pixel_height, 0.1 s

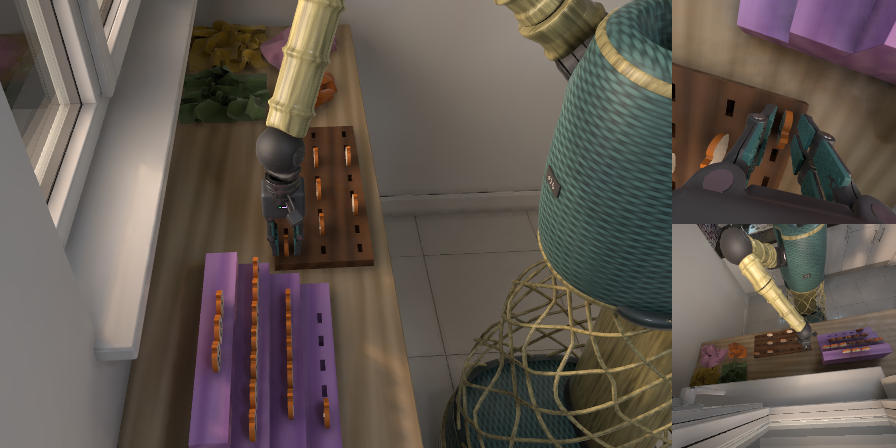R -92 976 973, 0 100 1, -100 0 -7, 30. Camera 1026, 1 69 72, 100 -1 0

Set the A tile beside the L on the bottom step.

R285240050500500500470
